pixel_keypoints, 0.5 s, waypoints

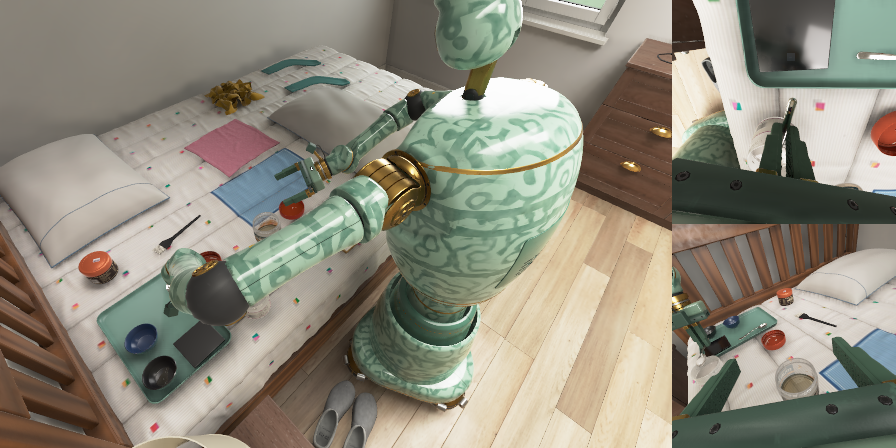R -163 -109 1020, -90 43 3, -32 -72 61, 110. L -303 217 889, 13 57 81, -56 -64 53, 7. Base. Camera 923, 2 -65 -76

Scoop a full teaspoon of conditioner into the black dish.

R481420500 L367590499386614497388622501 B500500500
